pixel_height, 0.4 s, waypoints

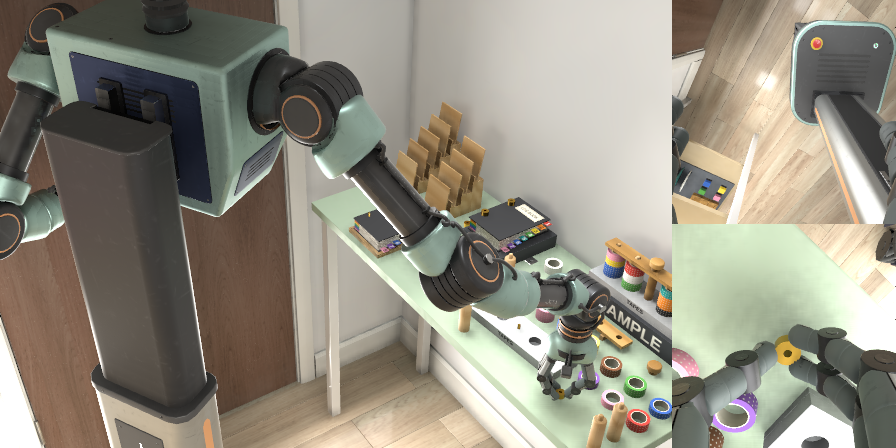R 405 1175 1090, -1 100 0, -96 0 29, 6, tips 0 -12 144, 12 11 146, -12 10 145. L -422 1067 1340, -1 100 0, 87 1 -50, 126, tips 0 75 145, 12 -74 147, -12 -74 147. Base. Camera 1206, -1 58 81, 100 2 0

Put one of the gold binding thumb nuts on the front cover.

R563355113500500499494t500510496i500490496m500492497 L138267139500500500500 B501501500
